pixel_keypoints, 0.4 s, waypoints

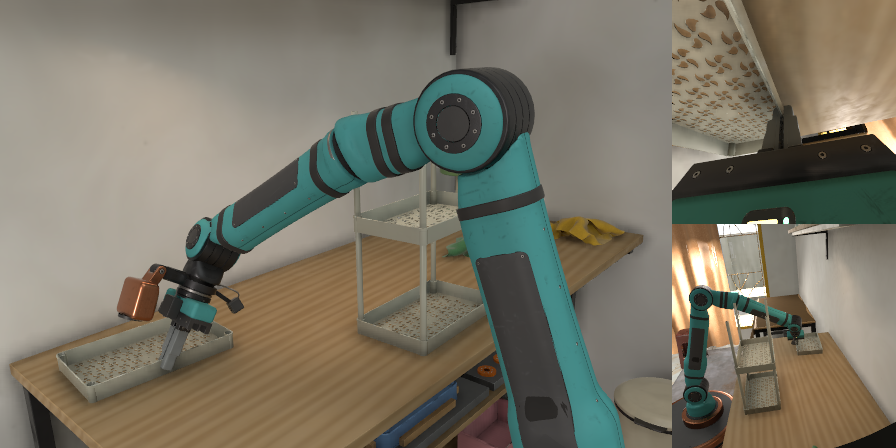R -302 245 1034, -36 93 -11, 67 17 -72, 2. Base. Camera 518, -4 -96 -26

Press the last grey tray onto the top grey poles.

R357598497328689494333695498 B500500500
